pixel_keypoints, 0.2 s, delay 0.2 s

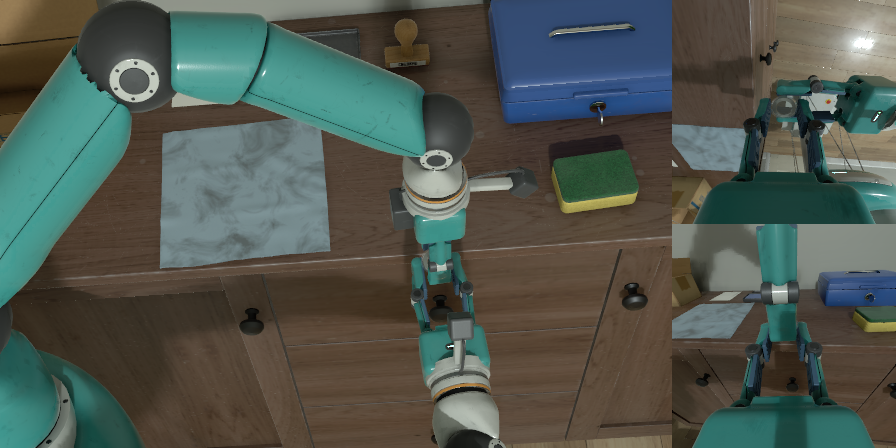R 117 55 1163, -11 -83 55, 99 -14 -1, 30. L 114 37 1144, 8 53 84, 12 83 -54, 34. Camera 1080, -9 -54 -84

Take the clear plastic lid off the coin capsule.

R617709500581572500616565500 L599455496602568499595519494
